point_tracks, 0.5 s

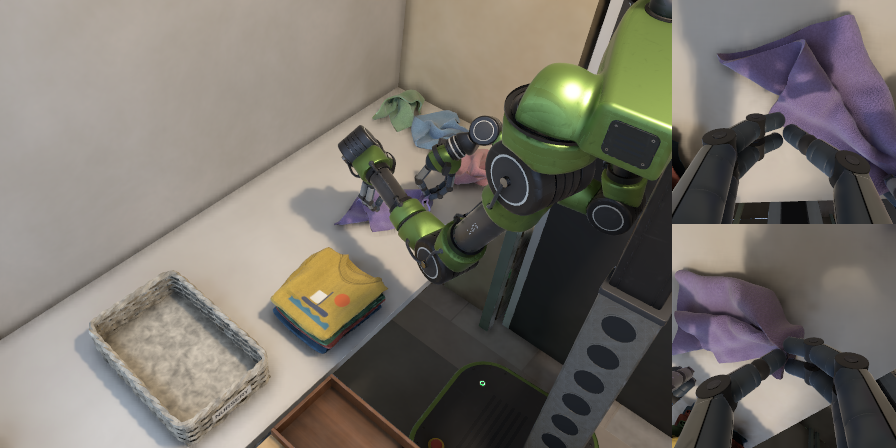R 248 -83 1686, -22 69 69, 98 13 18, 0, tips 0 -7 142, 12 8 144, -12 7 144. L 106 -55 1657, -1 70 71, 78 -44 44, 0, tips 0 8 143, 12 -8 146, -12 -8 146. Base. Camera 2050, 1 -70 -72
0: (443.7, 157.5, 1.603)
1: (424.8, 191.2, 1.685)
2: (432.0, 192.3, 1.688)
3: (0.000, -0.007, 0.142)
4: (0.012, 0.008, 0.144)
5: (-0.012, 0.007, 0.144)
10: (378.2, 167.1, 1.572)
11: (378.4, 200.5, 1.662)
12: (372.7, 203.7, 1.653)
13: (0.000, 0.008, 0.143)
14: (0.012, -0.008, 0.146)
15: (-0.012, -0.008, 0.146)
base: (0.000, 0.000, 0.000)

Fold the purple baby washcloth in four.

0: (443.7, 157.5, 1.603)
1: (424.9, 191.2, 1.685)
2: (432.0, 192.3, 1.688)
3: (0.000, 0.015, 0.128)
4: (0.012, -0.011, 0.135)
5: (-0.012, -0.011, 0.135)
10: (380.4, 170.3, 1.581)
11: (382.7, 202.2, 1.674)
12: (372.6, 207.9, 1.658)
13: (0.000, 0.017, 0.145)
14: (0.012, -0.016, 0.147)
15: (-0.012, -0.015, 0.146)
